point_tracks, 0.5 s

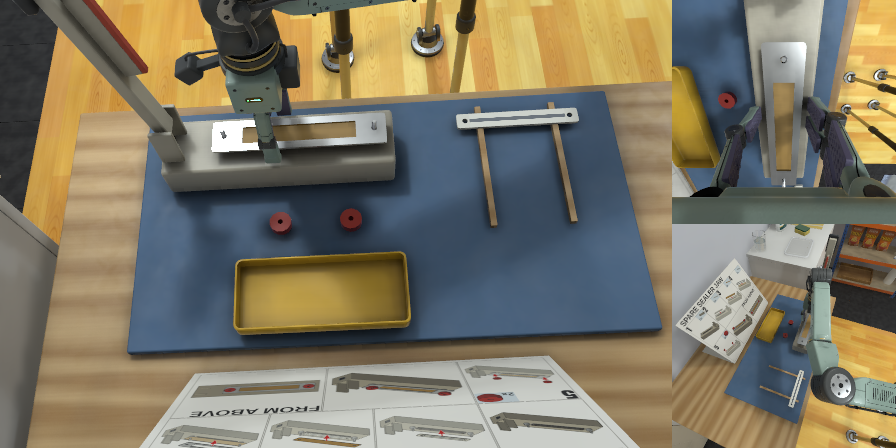R -80 -119 814, 6 41 91, -3 -91 42, 58. Camera 1580, -6 -41 -91
0: (254.2, 66.8, 0.705)
1: (270.7, 154.6, 0.797)
2: (271.5, 101.6, 0.830)

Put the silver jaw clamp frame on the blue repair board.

0: (254.3, 66.7, 0.705)
1: (270.8, 147.5, 0.802)
2: (271.4, 108.1, 0.826)
